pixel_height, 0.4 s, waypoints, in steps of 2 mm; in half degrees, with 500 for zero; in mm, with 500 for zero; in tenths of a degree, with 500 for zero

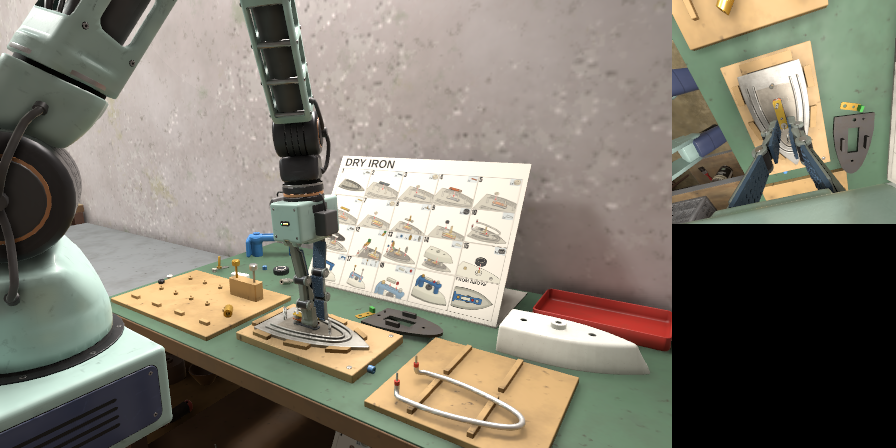R -42 310 711, 6 100 -4, 60 0 80, 15. Base. Camera 1204, 0 23 97, 100 2 0

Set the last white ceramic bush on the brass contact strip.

R313307449500500500512
